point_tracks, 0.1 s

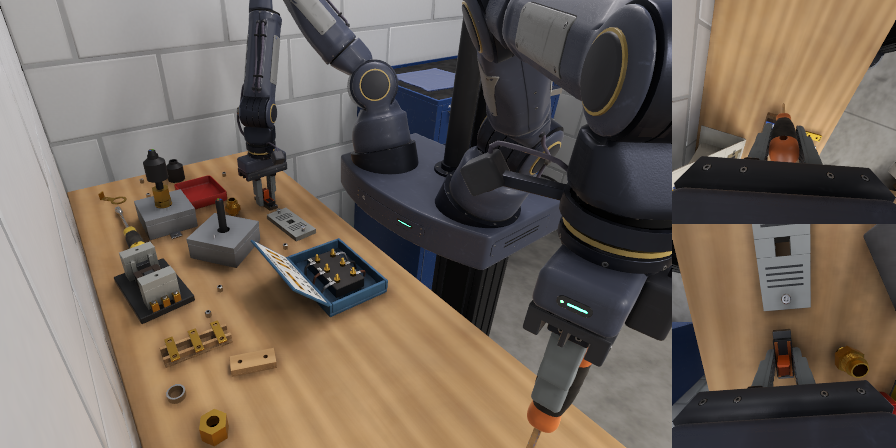R -177 -64 1152, 0 85 53, -78 33 -53, 24. L 171 114 347, 0 85 53, 67 -39 63, 33. Base. Camera 1425, 0 -85 -53
0: (260.7, 153.5, 1.088)
1: (272.0, 195.1, 1.163)
2: (257.2, 200.3, 1.140)
10: (611.0, 243.2, 0.283)
11: (571.8, 353.5, 0.363)
12: (546.3, 394.9, 0.330)
base: (0.000, 0.000, 0.000)

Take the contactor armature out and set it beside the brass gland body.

0: (260.8, 153.6, 1.089)
1: (274.2, 194.4, 1.167)
2: (255.2, 201.1, 1.137)
10: (611.6, 242.8, 0.283)
11: (564.8, 365.1, 0.353)
12: (555.0, 381.0, 0.340)
